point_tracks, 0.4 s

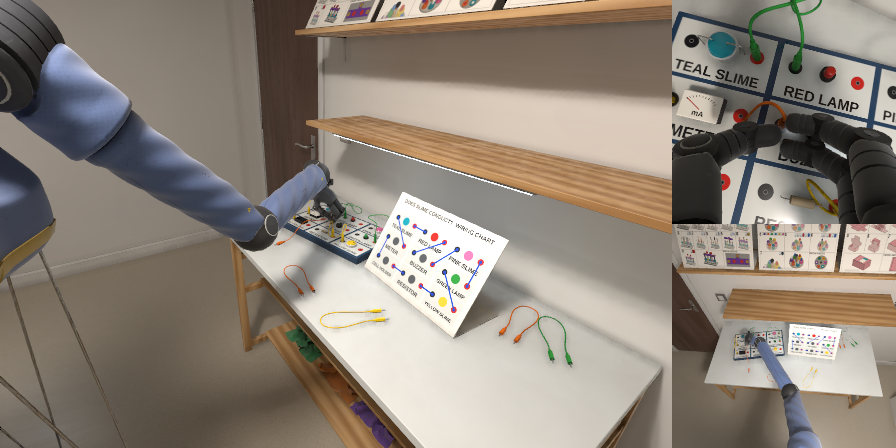R -20 -27 1542, 25 69 68, 82 22 -53, 0, tips 0 -14 160, 15 10 159, -15 7 158. Base. Camera 691, 1 -91 -42
0: (322.6, 196.2, 1.460)
1: (328.4, 216.2, 1.547)
2: (332.2, 217.2, 1.537)
3: (0.000, -0.014, 0.160)
4: (0.015, 0.010, 0.159)
5: (-0.015, 0.007, 0.158)
base: (0.000, 0.000, 0.000)

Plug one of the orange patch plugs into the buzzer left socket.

0: (325.6, 195.8, 1.471)
1: (328.1, 218.2, 1.549)
2: (331.9, 219.4, 1.539)
3: (0.000, -0.009, 0.156)
4: (0.015, 0.006, 0.158)
